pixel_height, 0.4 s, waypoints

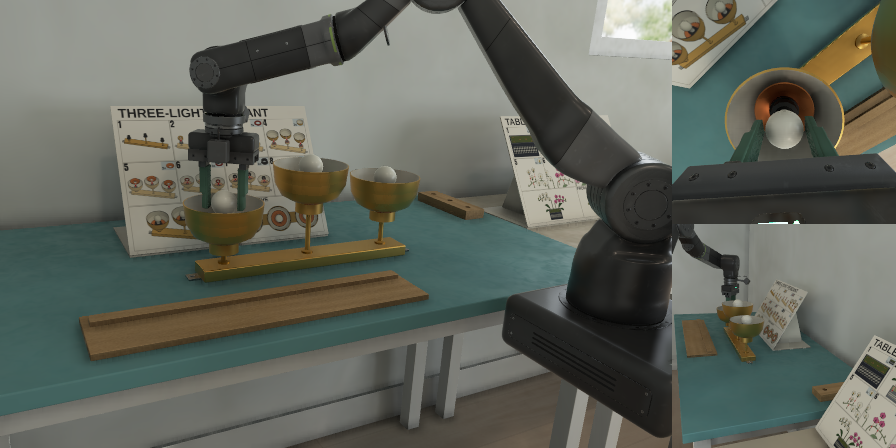R -179 282 1029, 0 100 0, 100 0 -9, 51. Base. Camera 416, 2 29 96, 100 -6 0

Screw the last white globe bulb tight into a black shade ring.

R223201134500450500497 B500501500
